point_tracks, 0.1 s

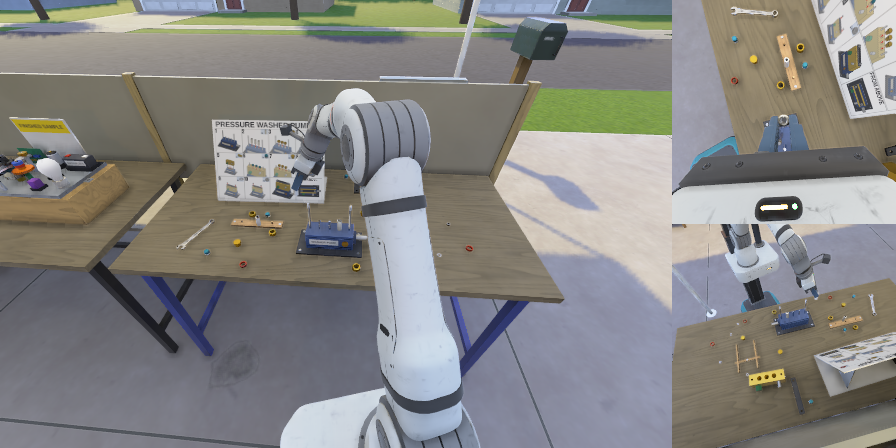R -120 -122 827, -41 59 69, 26 -66 71, 14. Base. Camera 703, 0 -74 -67
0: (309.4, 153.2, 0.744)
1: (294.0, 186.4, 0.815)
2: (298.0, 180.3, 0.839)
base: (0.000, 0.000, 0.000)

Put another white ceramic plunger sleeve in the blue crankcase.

0: (327.6, 155.5, 0.737)
1: (311.2, 188.9, 0.808)
2: (312.6, 185.1, 0.823)
